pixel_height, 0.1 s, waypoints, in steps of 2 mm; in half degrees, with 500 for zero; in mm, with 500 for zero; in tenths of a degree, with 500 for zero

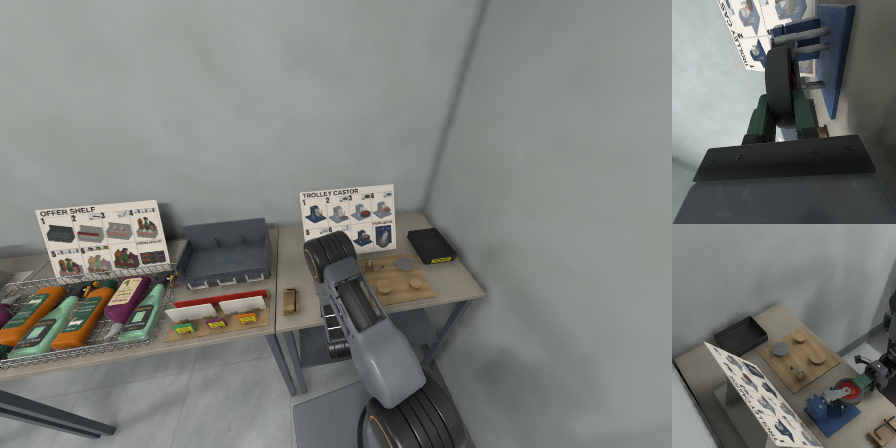R -14 694 478, -14 -5 99, -1 100 5, 24. Base. Camera 1582, 0 63 78, 100 0 0

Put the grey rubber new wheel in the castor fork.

R330288444500500500493 B500500500
